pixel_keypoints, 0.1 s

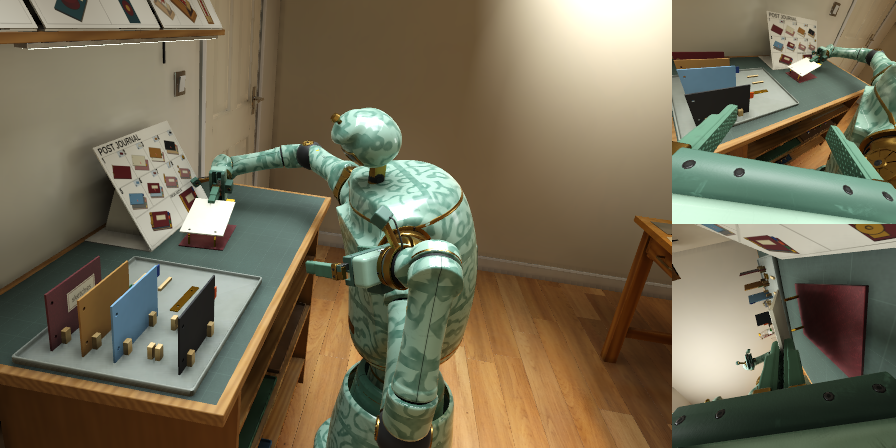R -373 -66 1560, -1 58 -81, -10 81 58, 3. L 6 61 902, -66 -3 75, 75 -18 64, 110. Base. Camera 632, 11 -92 -37

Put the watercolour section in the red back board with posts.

R384437500376465502376471498 L552561500 B500500500
